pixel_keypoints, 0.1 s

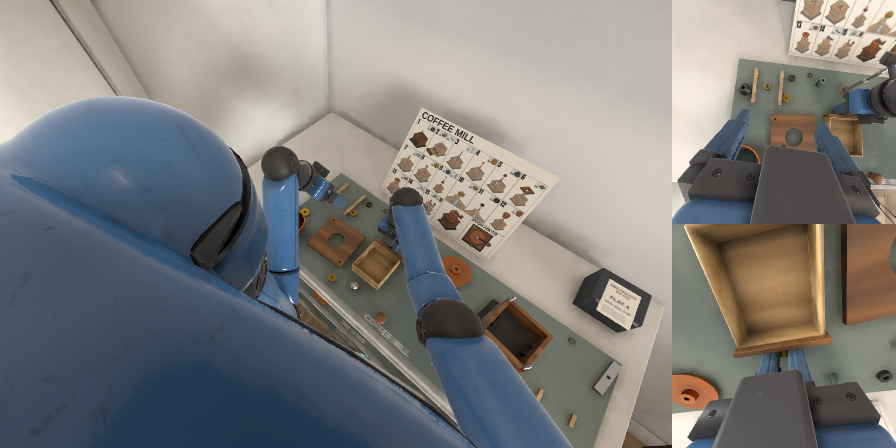R 170 70 876, 1 54 84, -75 -55 36, 17. L -18 -92 776, 42 12 90, 68 62 -40, 94. Base. Camera 807, 0 -54 -84

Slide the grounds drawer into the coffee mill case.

R561500497558535499550528496 L470431500 B500500500
